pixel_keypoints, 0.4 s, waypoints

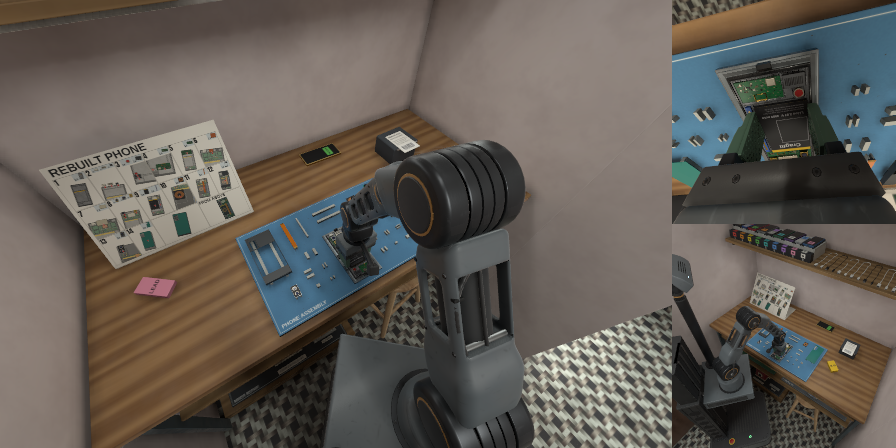R 53 89 761, 0 60 80, -86 41 -31, 55. Base. Head 10 53. Camera 696, 0 -61 -80

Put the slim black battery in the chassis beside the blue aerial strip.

R520509500530534503504556497 B500500500
